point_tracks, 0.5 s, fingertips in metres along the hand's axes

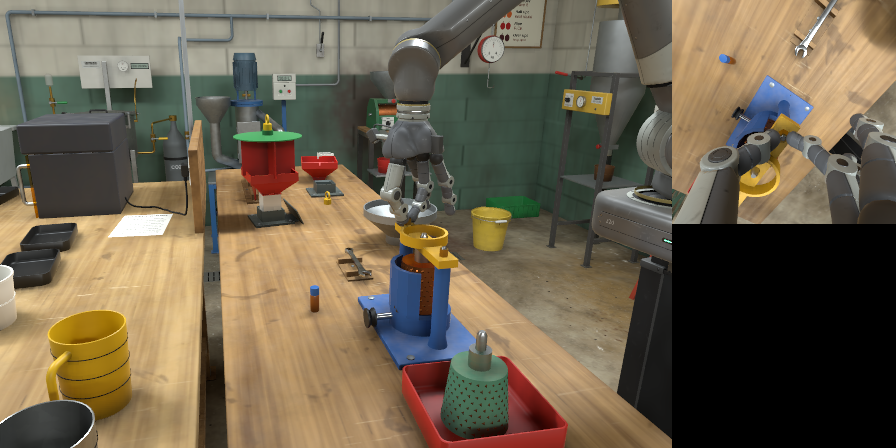R 138 -23 1009, -1 95 30, 72 -21 66, 7, tips 0 -17 175, 30 95 177, 0 14 177, -30 95 176. Camera 486, 0 -95 -30
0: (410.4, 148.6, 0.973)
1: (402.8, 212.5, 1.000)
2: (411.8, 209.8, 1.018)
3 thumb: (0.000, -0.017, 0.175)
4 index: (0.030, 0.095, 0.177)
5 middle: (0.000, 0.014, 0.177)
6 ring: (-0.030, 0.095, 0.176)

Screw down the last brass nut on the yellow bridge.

0: (409.9, 147.2, 0.973)
1: (402.1, 211.5, 0.998)
2: (411.5, 207.9, 1.021)
3 thumb: (0.000, -0.020, 0.176)
4 index: (0.030, 0.094, 0.177)
5 middle: (0.000, 0.017, 0.178)
